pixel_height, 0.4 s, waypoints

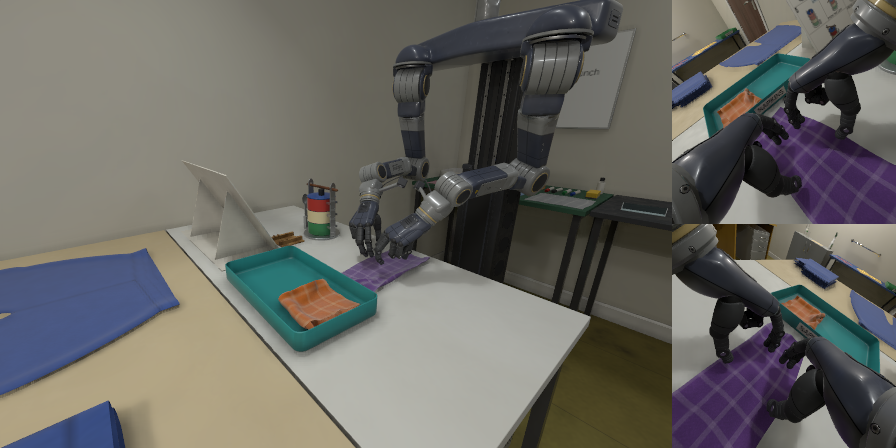R 112 351 834, 21 97 -15, -53 -2 -85, 58, tips 15 10 124, 24 83 126, 6 83 125, -10 41 66, -22 39 59. L 157 351 775, -10 97 23, 95 2 31, 59, tips 15 -10 125, 24 -84 126, 6 -83 126, -10 -40 66, -22 -40 59. Base. Camera 399, 0 32 95, 100 0 0

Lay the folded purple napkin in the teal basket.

R375258017500491501501t500499500i499501499m500500500r500500499l500500500 L395267017499491500501t500501500i500500500m500499500r500500500l500500500 B500500500
